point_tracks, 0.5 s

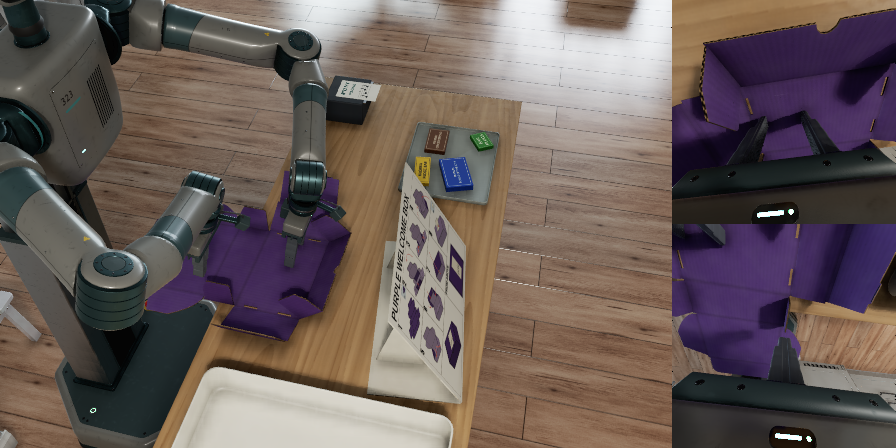R -298 100 1608, -16 62 76, -28 71 -64, 0. L -100 65 1757, -15 63 76, -28 71 -64, 62. Base. Camera 1345, -4 -68 -73
0: (200.0, 235.4, 1.516)
1: (200.7, 265.4, 1.614)
2: (197.1, 272.3, 1.601)
10: (299.2, 218.3, 1.665)
11: (287.8, 262.8, 1.730)
12: (298.7, 237.6, 1.783)
base: (0.000, 0.000, 0.000)

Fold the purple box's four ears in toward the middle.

0: (205.7, 250.9, 1.555)
1: (202.8, 278.2, 1.654)
2: (199.3, 285.0, 1.641)
10: (299.7, 222.4, 1.676)
11: (288.1, 266.9, 1.740)
12: (299.0, 241.1, 1.794)
